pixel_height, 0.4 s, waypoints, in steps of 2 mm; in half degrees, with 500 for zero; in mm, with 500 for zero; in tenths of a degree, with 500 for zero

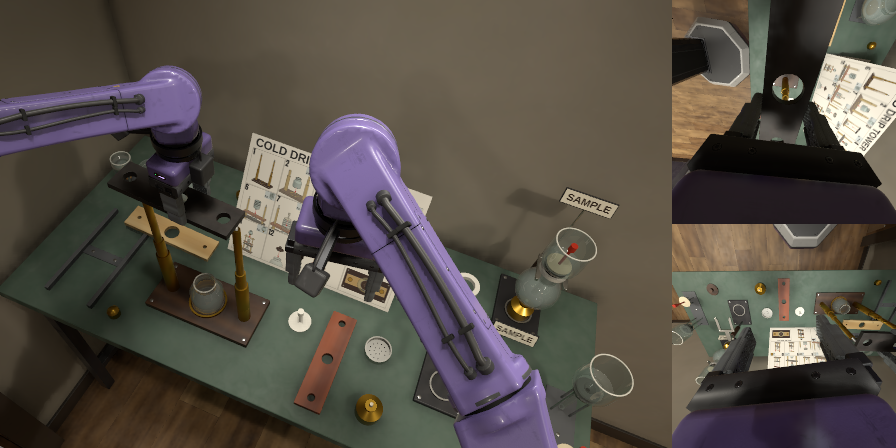R 52 526 312, 0 100 0, -98 0 19, 86. L -171 636 507, -1 100 0, 41 1 91, 57. Base. Camera 1729, 8 79 60, 99 -11 0

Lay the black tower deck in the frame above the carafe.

R331278602 L208253465500494499489
